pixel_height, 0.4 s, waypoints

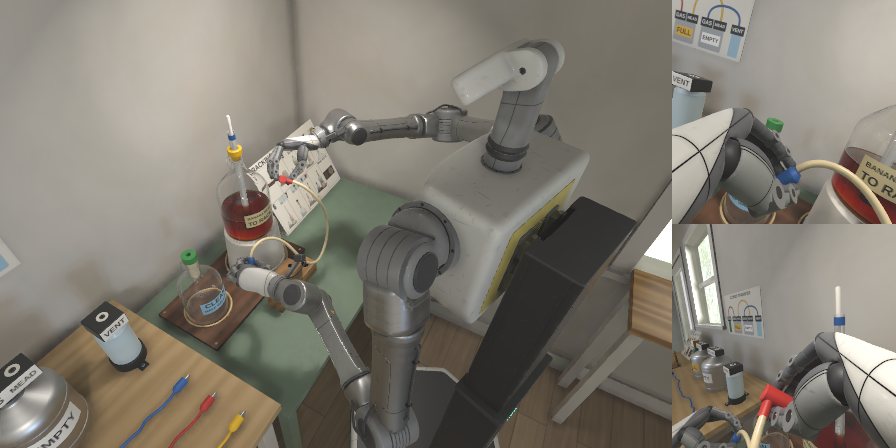R -149 668 898, -32 66 -68, -93 -37 8, 16, tips 16 33 134, 25 65 136, 7 66 135, -11 77 132. L -240 849 743, -26 50 82, 95 27 14, 15, tips 16 -33 133, 25 -64 135, 7 -64 135, -11 -92 133. Base. Camera 1107, 0 69 73, 100 0 0

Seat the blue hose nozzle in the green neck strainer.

R273125551464534504485t504522493i498487496m499493497r500500500 L202242325547480496485t502487496i499508498m500505498 B500500500
